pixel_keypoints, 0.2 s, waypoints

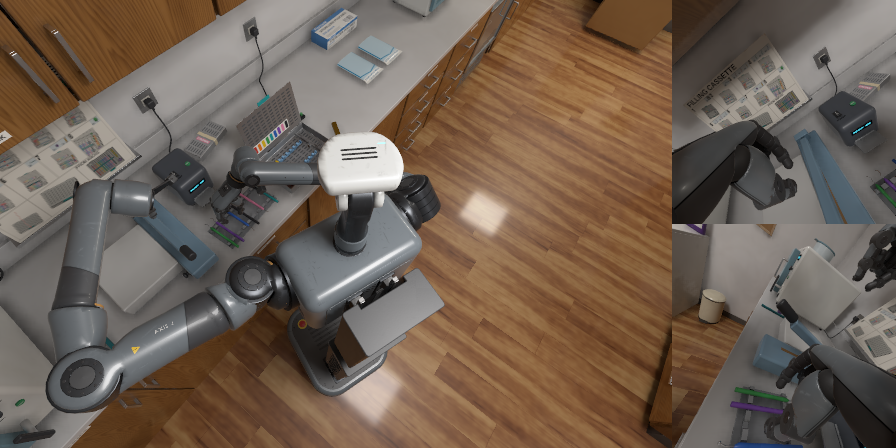R -353 -27 1111, -6 51 85, -82 46 -34, 26, tips 17 13 124, 25 68 125, 6 44 75, -13 40 67. L -507 -34 893, -4 44 90, 84 51 -21, 5, tips 16 -31 123, 25 -61 125, 6 -44 75, -13 -40 67. Base. Camera 1121, 4 -44 -90

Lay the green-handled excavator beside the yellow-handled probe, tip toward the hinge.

R383460508395488505388494510t500516500i500493500m500500500r500500502 L288444500316484500308476502t500500500i500500500m500500500r500500500 B500500500
